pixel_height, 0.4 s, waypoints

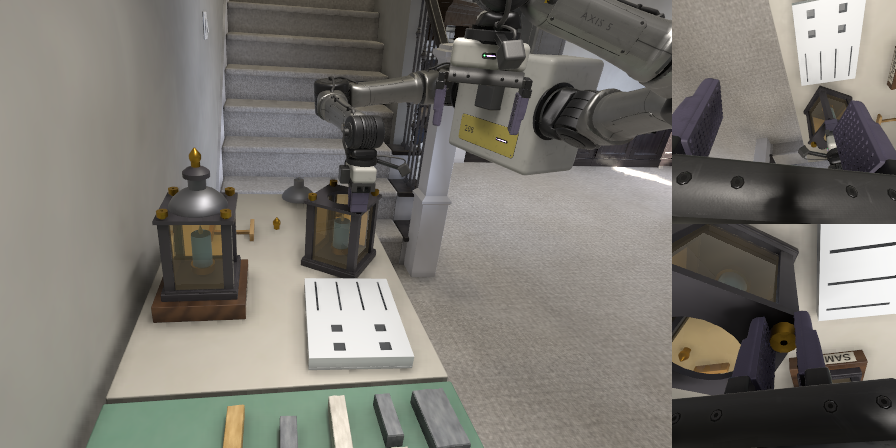R 77 400 954, 0 100 0, 16 0 -99, 20. L 207 121 625, 0 100 0, -97 0 26, 94. Base. Camera 603, 3 43 90, 100 -7 0

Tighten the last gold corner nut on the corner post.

R356203203500609500496 L474118483500500500500 B500501500
